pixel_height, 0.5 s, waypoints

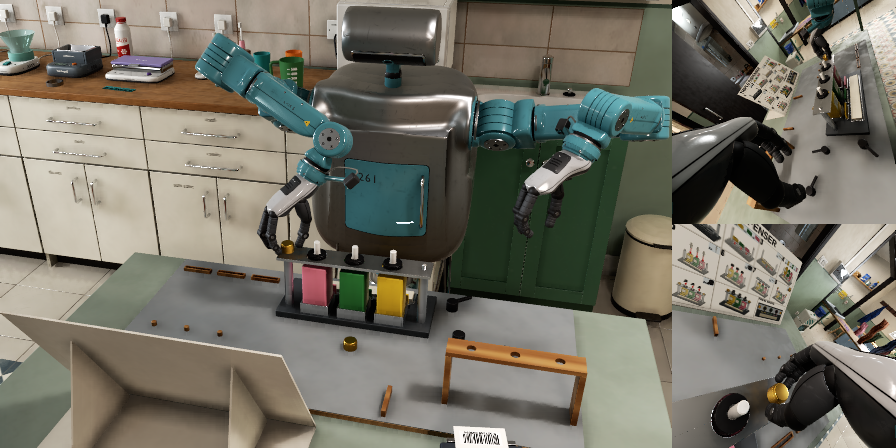R -97 670 1195, 0 100 0, -92 0 -40, 31, tips 15 24 124, 24 70 125, 6 70 125. L 358 580 1102, 0 100 0, 86 0 51, 43, tips 15 -18 124, 24 -76 125, 6 -76 125. Base. Camera 834, 0 46 89, 100 0 0

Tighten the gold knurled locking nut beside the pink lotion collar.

R287243164500377498501t500499501i500501500m500500500 L537224254500500500499t500500500i500500500m500500500
